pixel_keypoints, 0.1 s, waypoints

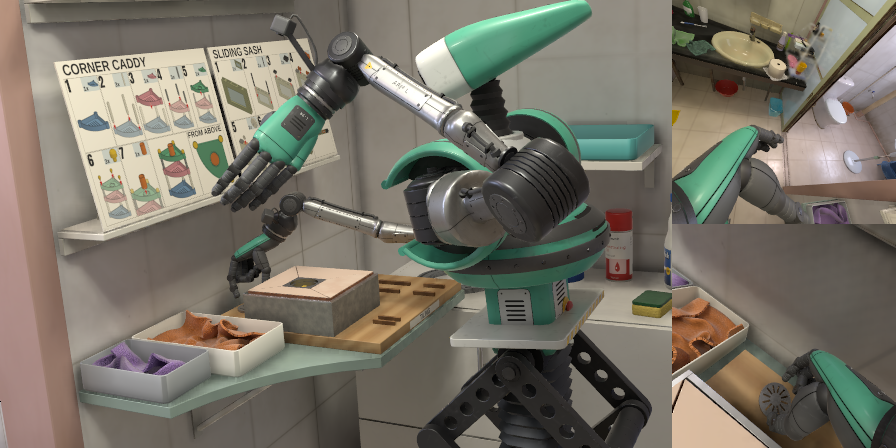R -192 152 1985, 3 100 2, -94 2 33, 31, tips 15 15 124, 15 78 125, 6 44 74, -10 41 66, -21 39 60. L -136 -77 1253, -60 49 63, 31 -58 75, 96, tips 15 12 123, 21 -106 124, 4 -106 125, -13 -107 122, -28 -104 102. Base. Camera 1472, -7 -97 -22

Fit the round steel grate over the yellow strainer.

R412530502423610502405610501t500500500i500500500m500500500r500500500l500500500 L451346500
